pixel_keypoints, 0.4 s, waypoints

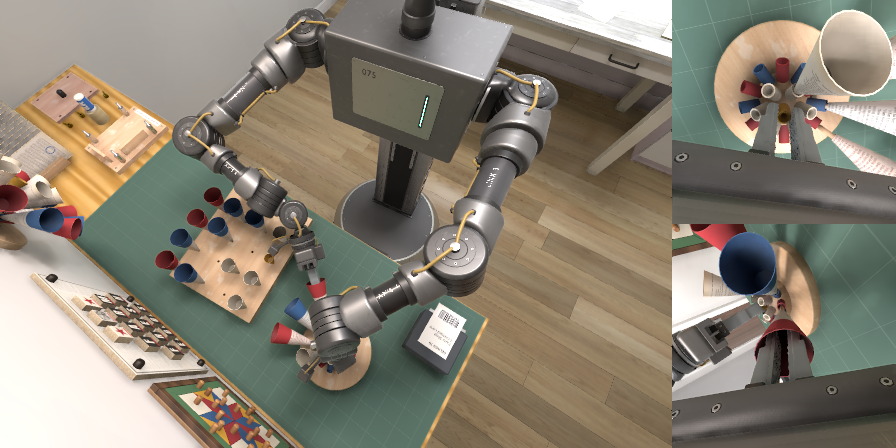R -48 172 826, 29 95 13, -4 -13 99, 10. L -6 315 785, -2 45 89, -52 -76 37, 15. Base. Camera 925, -7 -40 -91

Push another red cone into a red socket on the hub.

R469542501482609497482601506 L497677504494677501499691505 B500500500
